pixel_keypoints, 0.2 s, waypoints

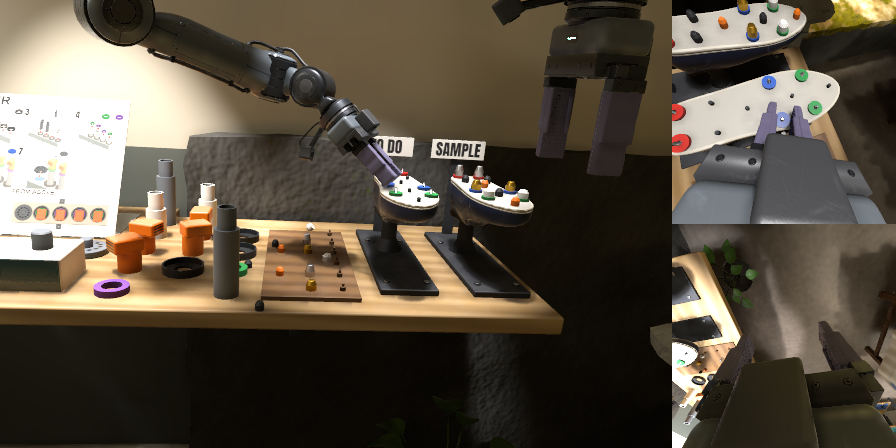R 240 -71 522, -6 96 27, 8 28 -96, 94. L 94 -86 916, 65 76 -7, -37 23 -90, 22. Base. Camera 345, 6 -96 -27

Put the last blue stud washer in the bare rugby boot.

L508354501550431504555426499
